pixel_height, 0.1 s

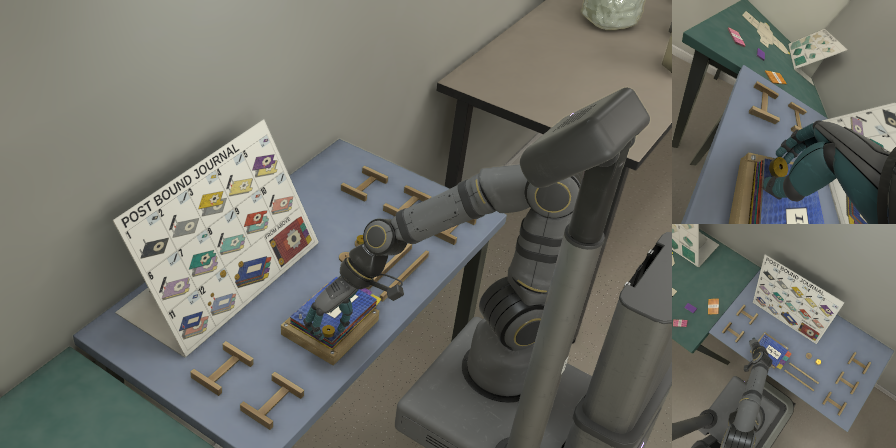R 32 1203 1122, 2 100 0, -93 1 -35, 29, tips 12 19 104, 18 60 105, 4 60 105. Base. Camera 1264, 2 64 76, 100 -4 0

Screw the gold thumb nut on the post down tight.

R329328062499438501501t500500500i500500500m500500500 B500500500
